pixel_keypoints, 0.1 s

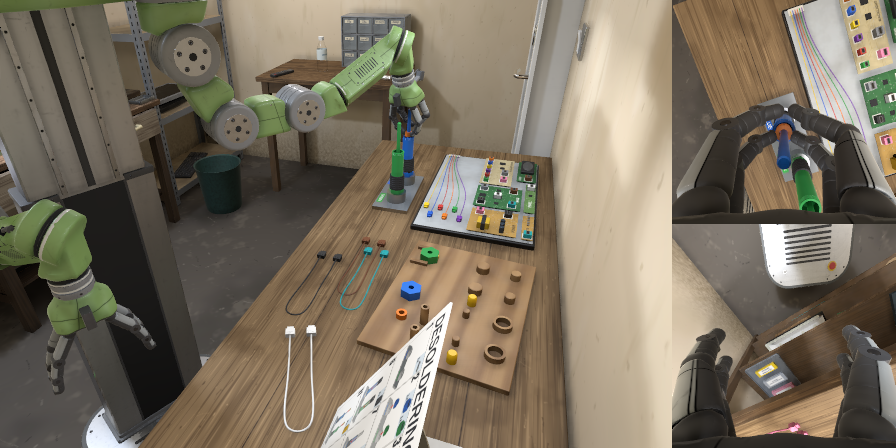R -398 227 783, 3 86 51, 78 -34 53, 126, tips 18 -74 147, 18 74 147, -18 74 147, -18 -74 147. L 217 -278 1324, 25 67 70, 75 32 -57, 3, tips 18 12 144, 18 -8 143, -18 -15 146, -18 15 146. Base. Camera 1427, -3 -86 -51

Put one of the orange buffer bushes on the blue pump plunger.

R246616500 L568301500581357494566353505t500512503i500485504m500491500r500508500 B500500500
